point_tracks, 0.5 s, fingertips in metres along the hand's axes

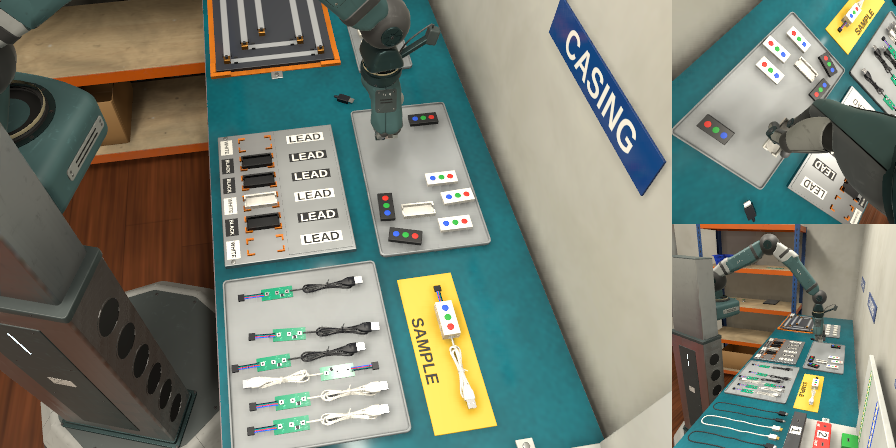R 84 -192 1072, -5 -4 100, 9 100 4, 0, tips 42 62 110, 20 42 63, 5 44 118. Base. Camera 846, -1 -57 -82
0: (391.2, 107.3, 0.953)
1: (381.1, 112.0, 1.072)
2: (382.0, 123.1, 1.073)
3 thumb: (0.042, 0.062, 0.110)
4 index: (0.020, 0.042, 0.063)
5 middle: (0.005, 0.044, 0.118)
base: (0.000, 0.000, 0.000)

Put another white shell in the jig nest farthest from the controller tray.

0: (330.1, 94.9, 0.964)
1: (292.7, 115.8, 1.062)
2: (300.4, 123.9, 1.067)
3 thumb: (0.039, 0.063, 0.110)
4 index: (0.020, 0.042, 0.064)
5 middle: (0.005, 0.044, 0.117)
